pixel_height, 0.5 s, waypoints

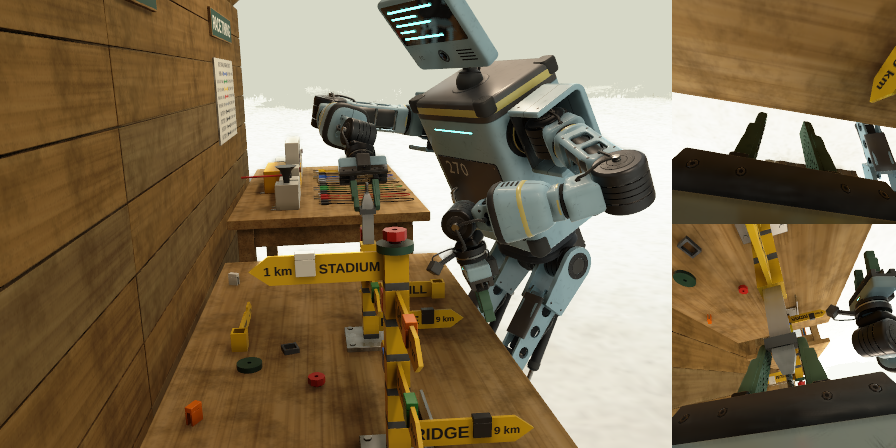R 59 282 1356, 5 69 -72, 100 -2 5, 35. L 302 497 1232, 27 96 0, 2 0 100, 44. Base. Camera 610, -1 23 97, 100 4 0

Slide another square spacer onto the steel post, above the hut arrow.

R366233260501500500494 L486310112500500500500 B500500500
